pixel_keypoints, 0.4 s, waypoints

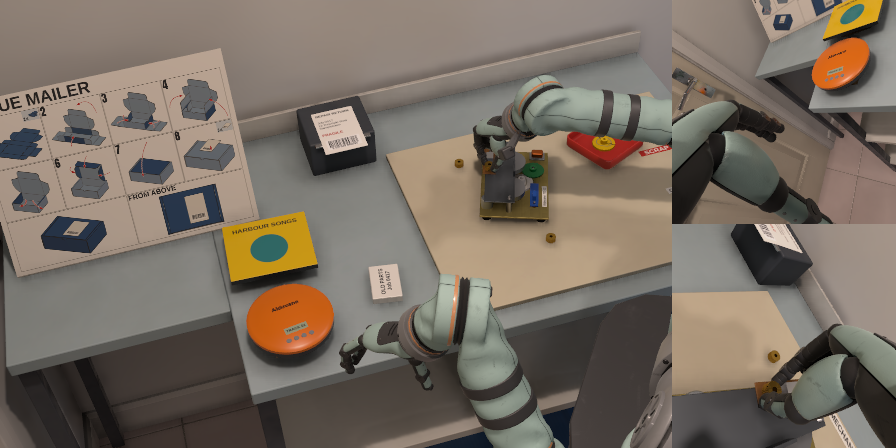R 261 -104 1686, 8 69 72, -61 -54 59, 3, tips 14 28 105, 13 51 105, 6 38 53. L 67 187 1251, 8 70 71, 91 23 -33, 81, tips 13 10 103, 18 -89 104, 3 -89 105. Base. Camera 1222, -8 -70 -71

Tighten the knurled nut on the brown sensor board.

R654327500660412501644406499t500497500i500502500m500499500 L548629500590736500516703500 B500500500
